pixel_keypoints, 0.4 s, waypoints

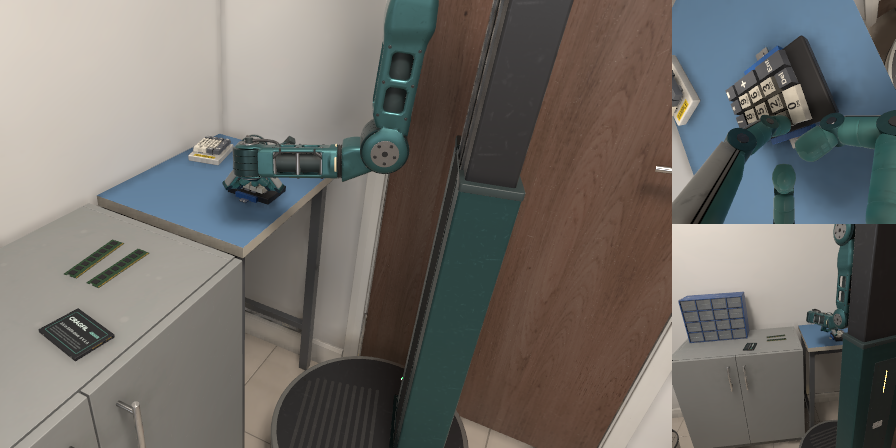R -197 -100 1266, -12 39 91, 0 92 -39, 11, tips 0 -2 153, 17 10 112, -17 10 112. Base. Camera 632, 9 -85 -52

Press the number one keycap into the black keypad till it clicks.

R412392503414425501414437503t500502499i500500500m500500500 B500500500
